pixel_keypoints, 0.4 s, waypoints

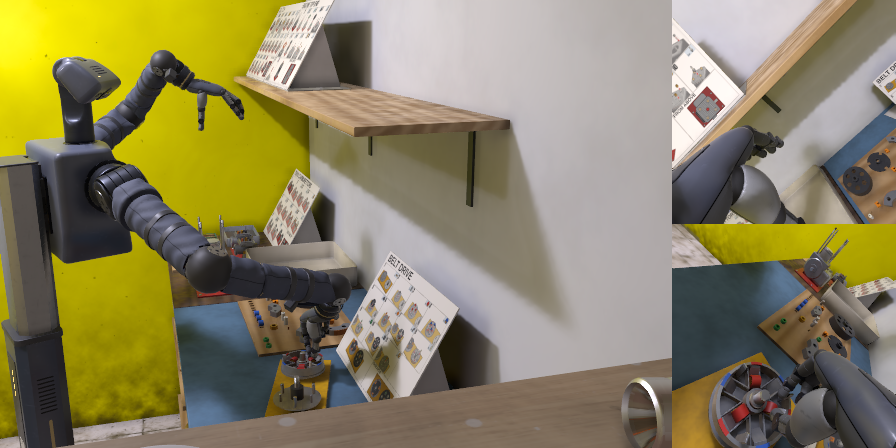R -59 310 1747, 0 96 27, -42 -25 87, 5, tips 15 33 123, 16 63 124, 7 43 70, -10 40 63, -21 40 57. L -328 -294 2045, 24 91 34, -96 28 -5, 96, tips 15 12 123, 21 -106 124, 4 -106 125, -13 -107 122, -28 -104 102. Camera 1609, -1 -97 -26

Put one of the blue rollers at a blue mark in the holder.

R469586521469658517467650523t500493501i499505501m499500504r500500504l500500502 L372284500365354500404337500
